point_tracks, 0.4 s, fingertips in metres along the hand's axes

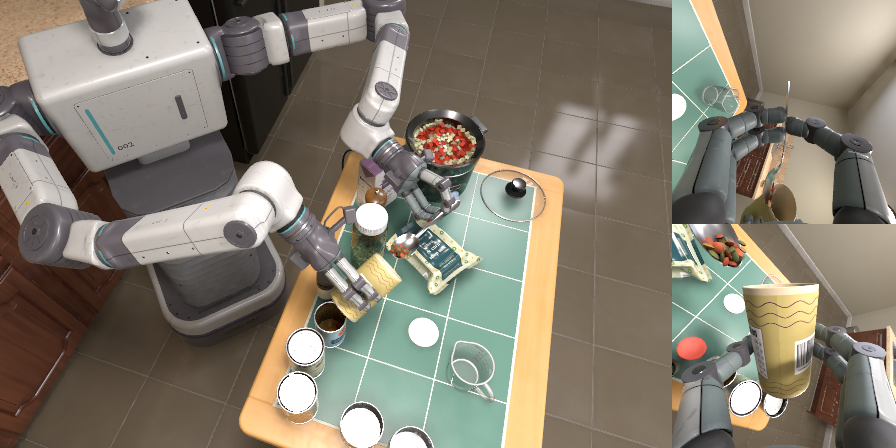R 45 109 779, 65 66 37, 19 32 -93, 55, tips 0 -37 145, 12 35 146, -12 34 146. L 207 -16 863, 65 73 -22, 23 -46 -86, 0, tips 0 9 129, 12 -5 130, -12 -5 129. Camera 999, 1 -54 -84
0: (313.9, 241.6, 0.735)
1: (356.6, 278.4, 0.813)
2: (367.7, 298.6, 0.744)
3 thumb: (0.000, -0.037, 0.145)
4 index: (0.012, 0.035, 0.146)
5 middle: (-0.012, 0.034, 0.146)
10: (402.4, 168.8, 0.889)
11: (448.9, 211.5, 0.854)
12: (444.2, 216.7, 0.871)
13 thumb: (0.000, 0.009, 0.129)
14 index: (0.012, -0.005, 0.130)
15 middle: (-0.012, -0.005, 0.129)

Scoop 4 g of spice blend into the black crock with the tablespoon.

0: (322.7, 234.3, 0.711)
1: (369.8, 278.2, 0.773)
2: (373.5, 296.3, 0.717)
3 thumb: (0.000, -0.017, 0.140)
4 index: (0.012, 0.018, 0.143)
5 middle: (-0.012, 0.018, 0.143)
10: (402.9, 168.4, 0.890)
11: (449.4, 211.1, 0.855)
12: (444.7, 216.2, 0.872)
13 thumb: (0.000, -0.011, 0.114)
14 index: (0.012, 0.010, 0.120)
15 middle: (-0.012, 0.015, 0.111)
